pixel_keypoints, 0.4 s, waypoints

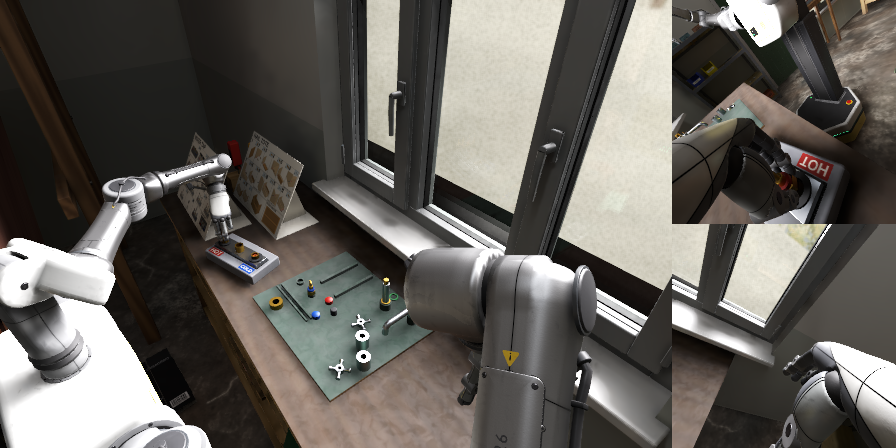R 218 196 513, 5 82 58, 96 -20 20, 104, tips 9 -10 133, 25 112 135, 7 113 135, -11 113 131. L -401 38 1421, 6 82 57, -33 -53 78, 17, tips 16 -33 134, 26 -65 135, 7 -68 135, -11 -46 60. Base. Camera 1690, -5 -82 -57

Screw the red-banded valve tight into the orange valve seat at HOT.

R688631500625747500709707500 L380472500387511497388518502t500500500r500500500 B500500500
